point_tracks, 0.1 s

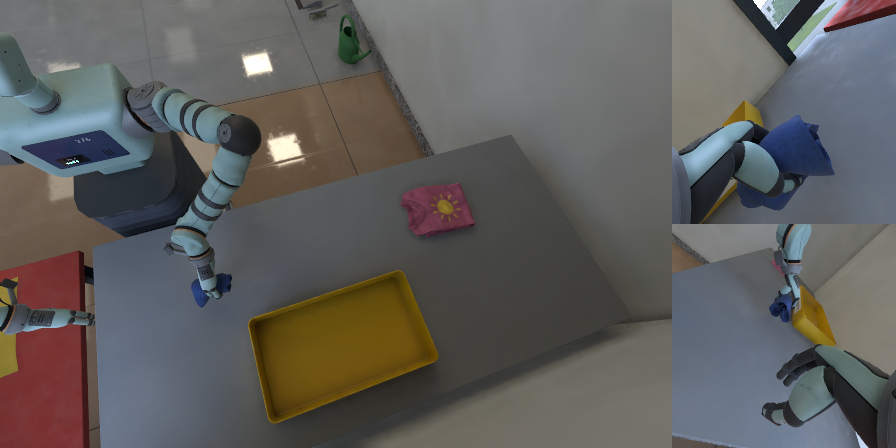R -662 247 806, -4 39 92, 100 4 2, 34, tips 12 16 104, 18 62 105, 4 63 105. L -354 184 912, -3 42 91, -35 -86 38, 20, tips 13 -24 104, 18 -55 105, 3 -57 105. Base. Camera 998, 4 -39 -92
0: (40.9, 312.8, 0.695)
1: (69.1, 318.0, 0.805)
2: (90.1, 318.7, 0.806)
3: (0.012, 0.016, 0.104)
4: (0.018, 0.062, 0.105)
5: (0.004, 0.063, 0.105)
10: (199.4, 274.7, 0.803)
11: (212.9, 279.2, 0.919)
12: (215.6, 291.9, 0.904)
13: (0.013, -0.024, 0.104)
14: (0.018, -0.055, 0.105)
15: (0.003, -0.057, 0.105)
base: (0.000, 0.000, 0.000)

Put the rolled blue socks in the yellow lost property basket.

0: (40.9, 312.9, 0.695)
1: (69.0, 318.1, 0.805)
2: (90.1, 318.8, 0.806)
4: (0.018, 0.061, 0.105)
10: (196.5, 273.0, 0.786)
11: (210.8, 278.0, 0.902)
12: (213.4, 290.5, 0.887)
13: (0.012, -0.024, 0.104)
14: (0.018, -0.054, 0.105)
15: (0.003, -0.056, 0.105)
